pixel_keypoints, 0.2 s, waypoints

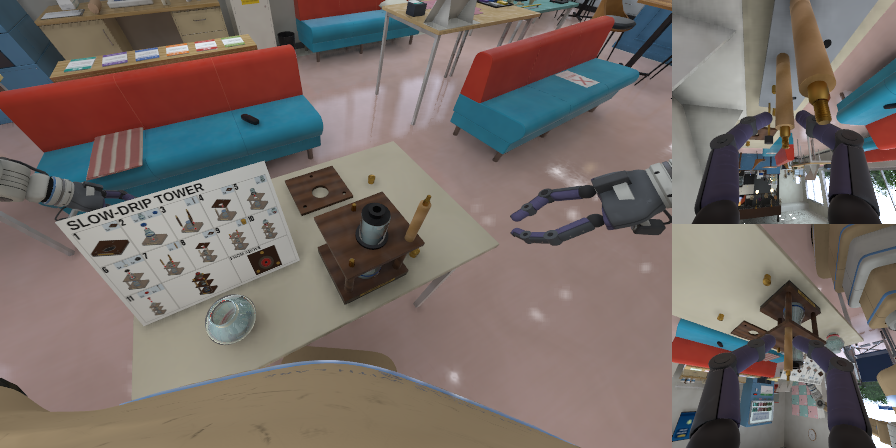R 326 -1 412, -53 30 79, -39 75 -54, 19, tips 0 -18 146, 0 18 147. L -517 -42 636, 42 16 89, -68 -59 43, 27, tips 0 22 146, 0 -21 146. Base. Head 4 54. Camera 635, 0 -59 -81

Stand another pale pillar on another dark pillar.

R785458501682488497683509504i500499500 L250459500308470497313482503t500496500i500504500 B500500500 E500500
